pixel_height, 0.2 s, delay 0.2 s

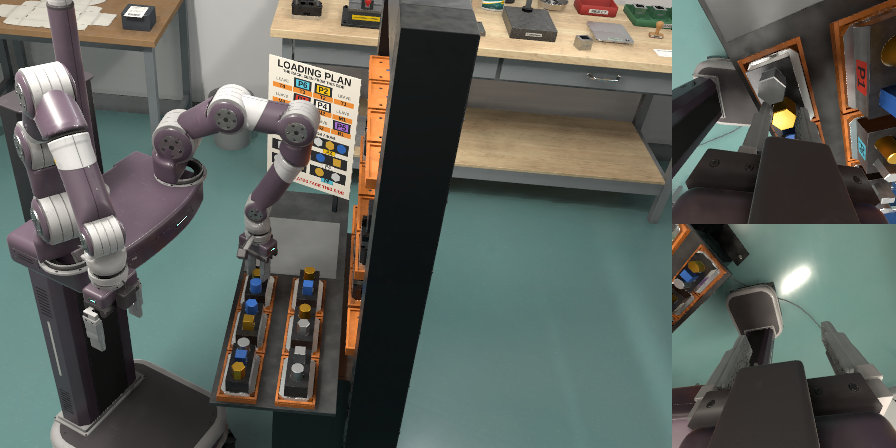R -348 1039 1000, 0 100 1, -47 1 -88, 94. L -116 1322 1499, 0 100 0, 84 0 -54, 35. Base. Camera 1399, 4 60 80, 100 -7 0

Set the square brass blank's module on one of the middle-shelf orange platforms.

R116325360500500500500 L255271114500485499500 B500500500
